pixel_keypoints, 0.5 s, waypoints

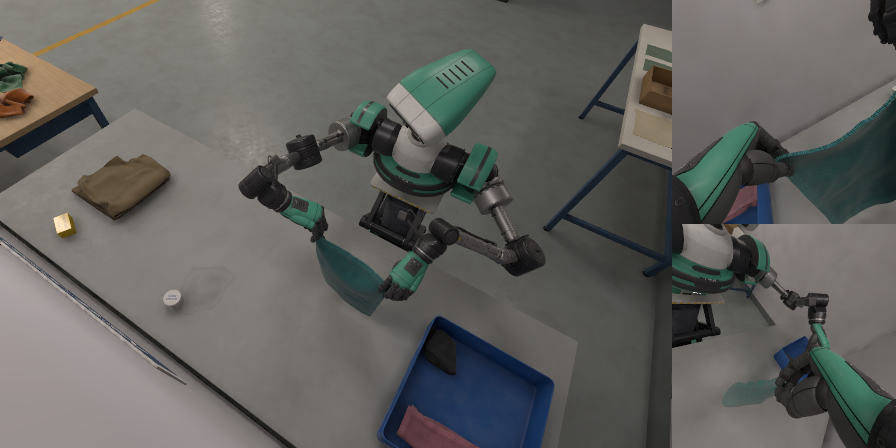R -63 14 932, 7 60 80, 99 4 -11, 0, tips 17 44 122, 21 58 126, 5 53 123, -12 51 122, -27 54 110. L 130 176 932, -38 60 71, 53 -49 70, 0, tips 15 -41 126, 20 -55 127, 2 -50 127, -13 -47 121, -28 -49 110. Base. Camera 1161, 5 -57 -82

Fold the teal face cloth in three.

R466468517467509516475509517t500509496i499489496m500500500r500500500l500501500 L566552483551591480547598480t502477491i499516494m502509495r500500500l500500500 B500500500
